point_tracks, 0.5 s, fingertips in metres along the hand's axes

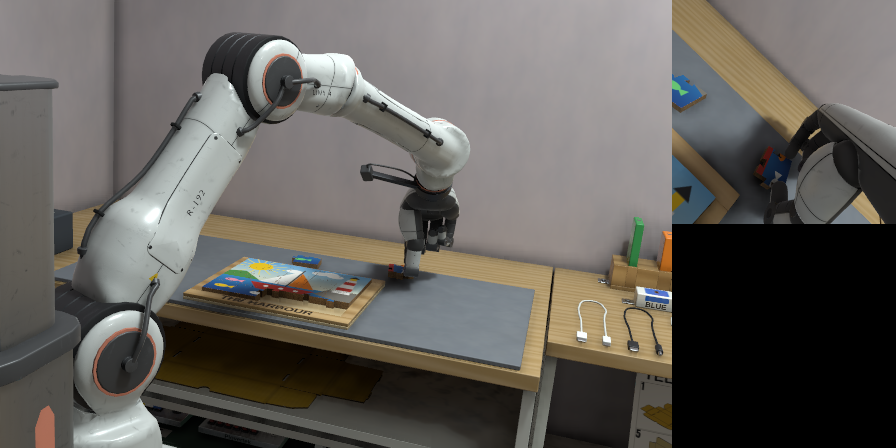R 138 90 1401, -7 97 25, 9 -25 97, 22, tips 24 37 155, 24 98 157, 9 61 98, -14 57 87, -30 57 78. Base. Camera 434, 8 -97 -24
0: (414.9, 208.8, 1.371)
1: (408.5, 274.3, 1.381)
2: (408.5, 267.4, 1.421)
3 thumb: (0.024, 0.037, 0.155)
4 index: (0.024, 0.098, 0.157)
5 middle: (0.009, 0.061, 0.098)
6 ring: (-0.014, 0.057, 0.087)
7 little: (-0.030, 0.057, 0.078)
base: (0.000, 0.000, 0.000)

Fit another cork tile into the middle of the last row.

0: (395.4, 196.7, 1.332)
1: (387.0, 262.6, 1.350)
2: (391.5, 258.9, 1.375)
3 thumb: (0.025, 0.050, 0.150)
4 index: (0.026, 0.084, 0.152)
5 middle: (0.009, 0.062, 0.090)
6 ring: (-0.014, 0.059, 0.081)
7 little: (-0.030, 0.059, 0.073)
